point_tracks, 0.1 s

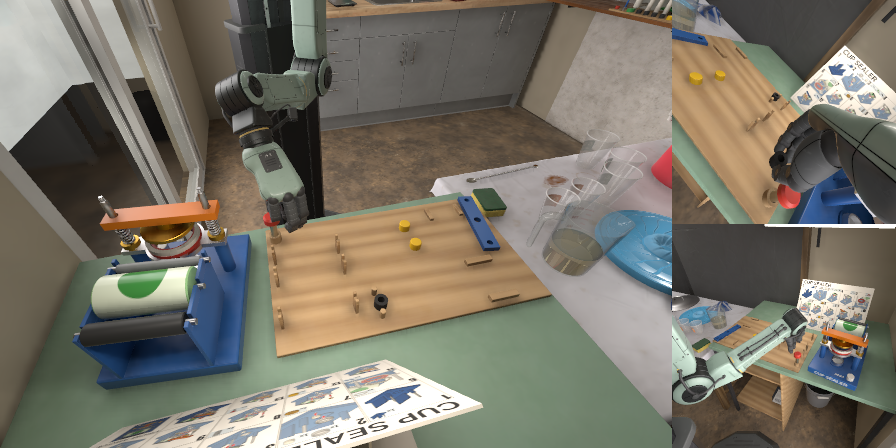R -99 -12 678, 1 73 69, 51 59 -63, 15, tips 19 38 149, 31 74 151, 8 70 149, -14 50 70. Camera 1328, -1 -72 -69
0: (282.3, 170.7, 0.595)
1: (286.2, 212.7, 0.689)
2: (292.9, 222.0, 0.667)
3: (0.019, 0.038, 0.149)
4: (0.031, 0.074, 0.151)
5: (0.008, 0.070, 0.149)
6: (-0.014, 0.050, 0.070)

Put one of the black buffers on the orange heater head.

0: (265.8, 152.9, 0.569)
1: (273.8, 200.8, 0.658)
2: (276.9, 206.4, 0.645)
3: (0.022, 0.052, 0.145)
4: (0.030, 0.065, 0.148)
5: (0.008, 0.067, 0.148)
6: (-0.014, 0.051, 0.068)
